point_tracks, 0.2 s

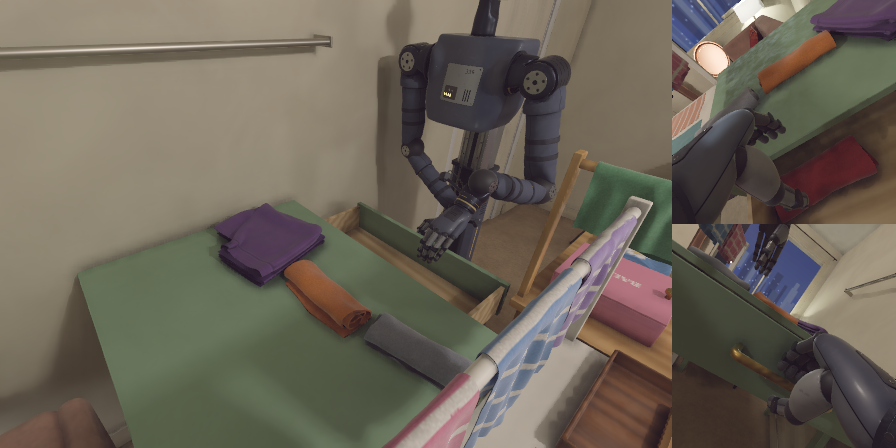R 336 84 1277, -49 87 -6, -53 -35 -77, 34, tips 15 22 124, 21 71 125, 4 71 125, -13 70 122, -28 73 109. L 272 70 982, -15 82 55, 76 -26 60, 84, tips 15 3 125, 21 -96 125, 4 -96 125, -13 -97 122, -27 -96 106. Base. Camera 1441, 3 -85 -53
0: (442.4, 217.4, 1.284)
1: (429.4, 248.2, 1.298)
2: (424.5, 243.7, 1.256)
3: (0.015, 0.022, 0.124)
4: (0.021, 0.071, 0.125)
5: (0.004, 0.071, 0.125)
6: (-0.013, 0.070, 0.122)
7: (-0.028, 0.073, 0.109)
10: (445.6, 211.8, 0.916)
11: (442.5, 242.4, 1.013)
12: (420.4, 253.5, 0.951)
13: (0.015, 0.003, 0.125)
14: (0.021, -0.096, 0.125)
15: (0.004, -0.096, 0.125)
16: (-0.013, -0.097, 0.122)
17: (-0.027, -0.096, 0.106)
base: (0.000, 0.000, 0.000)

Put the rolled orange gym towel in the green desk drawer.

0: (444.4, 213.0, 1.286)
1: (431.6, 243.9, 1.300)
2: (426.6, 239.2, 1.257)
4: (0.021, 0.072, 0.125)
5: (0.003, 0.072, 0.125)
6: (-0.013, 0.072, 0.122)
7: (-0.028, 0.075, 0.109)
10: (445.5, 211.7, 0.916)
11: (442.5, 242.3, 1.013)
12: (420.4, 253.4, 0.951)
14: (0.021, -0.097, 0.125)
15: (0.004, -0.097, 0.125)
17: (-0.027, -0.098, 0.106)
base: (0.000, 0.000, -0.001)
